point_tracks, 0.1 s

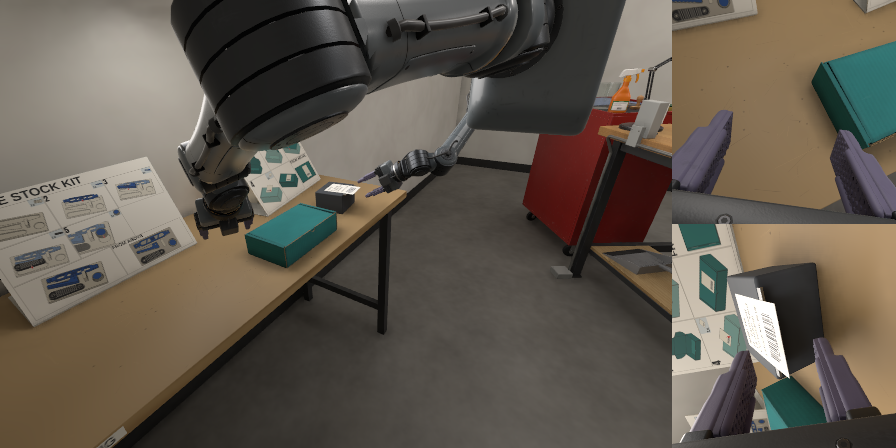R 105 -131 1145, -76 30 57, 49 85 21, 48. L -244 6 711, -28 34 90, 90 -24 37, 80. Base. Camera 509, -4 -89 -46
0: (393.7, 172.9, 1.076)
1: (360.0, 177.8, 1.138)
2: (369.0, 194.4, 1.152)
10: (223.1, 204.4, 0.604)
11: (247.5, 220.5, 0.730)
12: (201.2, 231.4, 0.693)
base: (0.000, 0.000, 0.000)

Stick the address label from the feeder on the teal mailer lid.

0: (391.7, 172.7, 1.079)
1: (358.2, 177.6, 1.141)
2: (367.2, 194.1, 1.155)
